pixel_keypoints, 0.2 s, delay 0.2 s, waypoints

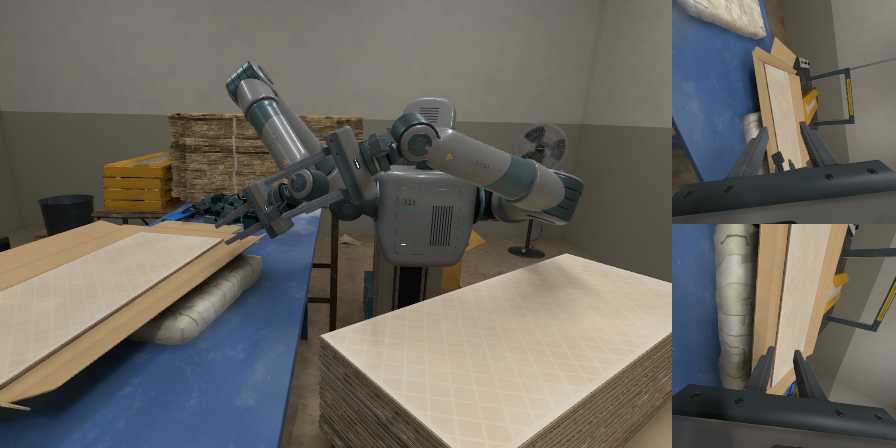R -266 20 972, -80 40 44, -49 -86 -13, 35. L -101 -47 722, -91 39 13, -41 -90 -16, 58. Camera 465, 2 -96 -27

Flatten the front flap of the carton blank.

R438528512404561514395536513 L504420500434431499453490500
